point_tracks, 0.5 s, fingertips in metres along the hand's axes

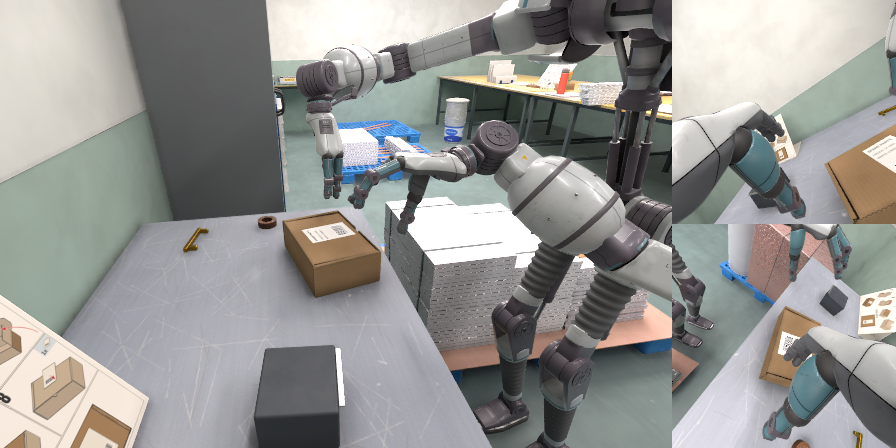R -18 -127 983, -5 72 69, 17 69 -71, 109, tips 21 -6 153, 30 123 155, 6 123 155. L 90 -24 705, -55 82 14, 74 41 54, 112, tips 21 8 153, 30 -124 155, 6 -124 155. Base. Camera 496, -2 -90 -44
0: (330.3, 137.2, 0.900)
1: (324.9, 162.8, 1.028)
2: (332.2, 191.0, 0.937)
3 thumb: (0.021, -0.006, 0.153)
4 index: (0.030, 0.123, 0.155)
5 middle: (0.006, 0.123, 0.155)
10: (417.2, 158.9, 0.688)
11: (402.8, 224.4, 0.741)
12: (357.4, 195.8, 0.670)
13 thumb: (0.021, 0.008, 0.153)
14 index: (0.030, -0.124, 0.155)
15 middle: (0.006, -0.124, 0.155)
base: (0.000, 0.000, 0.000)

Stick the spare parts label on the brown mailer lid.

0: (318.3, 110.9, 0.956)
1: (321.4, 141.8, 1.081)
2: (318.9, 163.0, 0.980)
5 middle: (0.006, 0.122, 0.154)
10: (416.9, 158.8, 0.689)
11: (402.6, 224.2, 0.741)
12: (357.3, 195.7, 0.671)
13 thumb: (0.021, 0.007, 0.153)
14 index: (0.030, -0.123, 0.155)
15 middle: (0.006, -0.125, 0.155)
